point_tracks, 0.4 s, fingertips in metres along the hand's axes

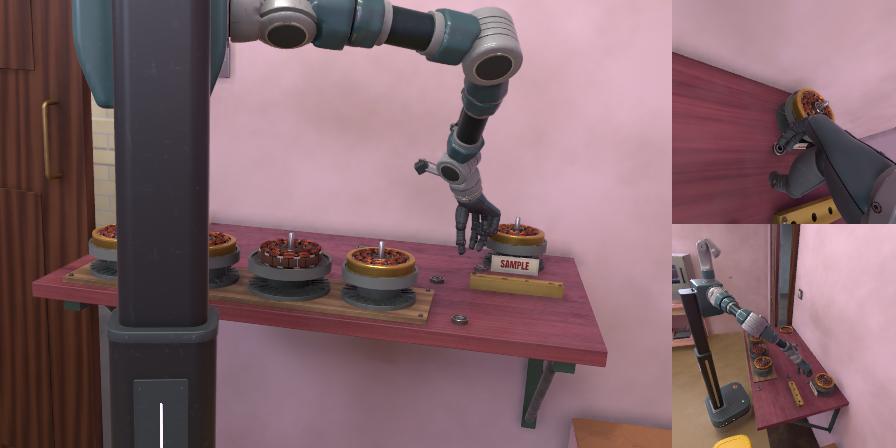R 290 48 1602, -7 97 23, 66 -13 74, 41, tips 15 19 124, 24 75 126, 6 74 125, -10 40 66, -22 39 59. Base. Camera 478, 4 -97 -24
0: (474.1, 191.2, 1.575)
1: (460.7, 247.3, 1.580)
2: (475.2, 243.1, 1.625)
3 thumb: (0.015, 0.019, 0.124)
4 index: (0.024, 0.075, 0.126)
5 middle: (0.006, 0.074, 0.125)
6 ring: (-0.010, 0.040, 0.066)
7 little: (-0.022, 0.039, 0.059)
base: (0.000, 0.000, 0.000)

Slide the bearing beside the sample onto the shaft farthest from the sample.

0: (476.5, 195.5, 1.583)
1: (463.7, 251.4, 1.590)
2: (478.6, 246.7, 1.634)
6 ring: (-0.010, 0.040, 0.065)
7 little: (-0.021, 0.039, 0.059)
